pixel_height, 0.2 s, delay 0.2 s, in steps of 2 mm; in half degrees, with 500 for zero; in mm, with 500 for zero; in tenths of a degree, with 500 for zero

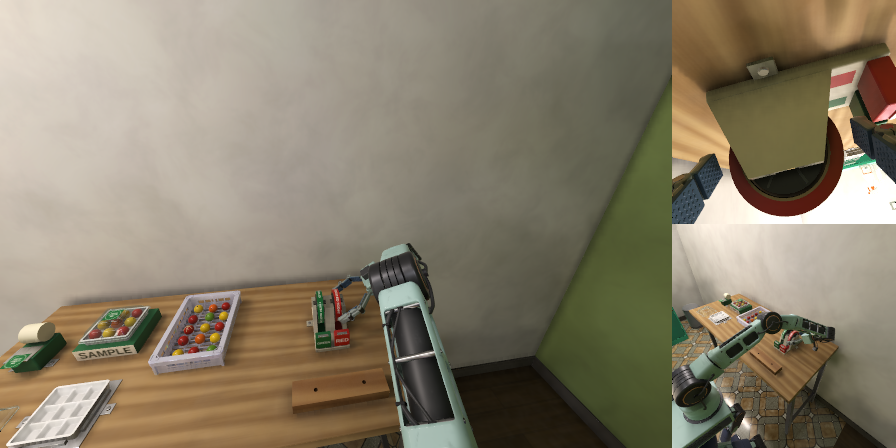R 7 587 636, -79 60 -12, 16 0 -99, 126. Base. Camera 1508, 0 41 91, 100 0 0

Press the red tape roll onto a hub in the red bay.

R339300469500500500500 B500500500
